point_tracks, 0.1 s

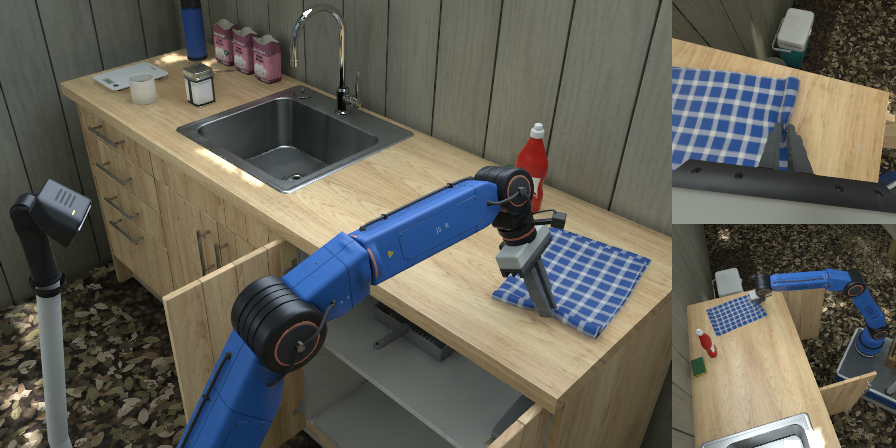R 419 166 1360, 41 84 35, -60 54 -59, 11. Camera 1824, -1 -83 -55
0: (527.1, 256.7, 1.319)
1: (549.2, 301.9, 1.370)
2: (542.6, 311.6, 1.351)

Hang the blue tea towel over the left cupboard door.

0: (527.3, 258.4, 1.321)
1: (548.8, 304.6, 1.370)
2: (543.5, 312.4, 1.354)
